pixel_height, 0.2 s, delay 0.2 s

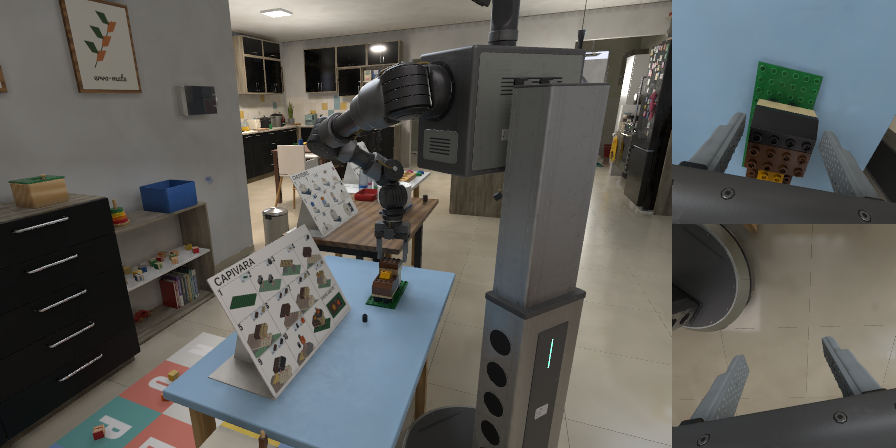R 652 477 1338, 0 100 0, 22 0 98, 74. L 174 504 1217, 0 100 0, 92 0 -39, 74. Base. Camera 619, -1 30 95, 100 3 0

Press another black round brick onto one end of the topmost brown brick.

R518232142 L377249142500494500461 B500500500
